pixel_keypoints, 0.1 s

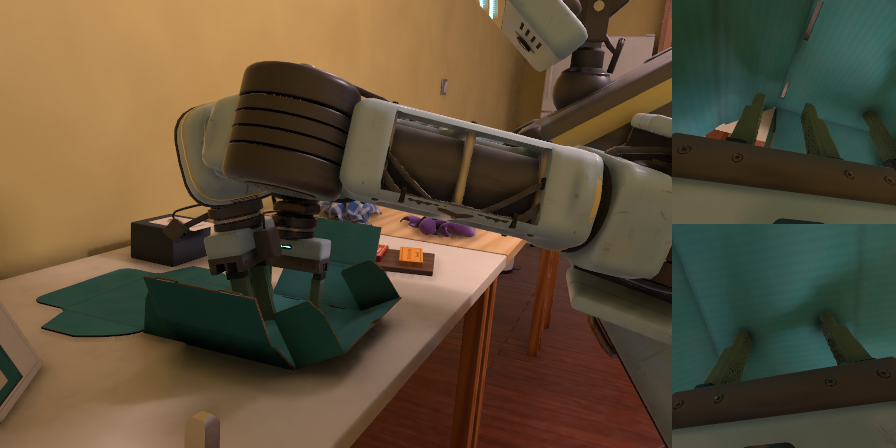R -79 138 953, -11 99 8, -95 -13 29, 79. L -100 122 808, 20 97 12, 30 -17 94, 42. Base. Camera 1135, 6 -98 -21

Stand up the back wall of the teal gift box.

R458534502482657501420640502 L374494512401615517377639513
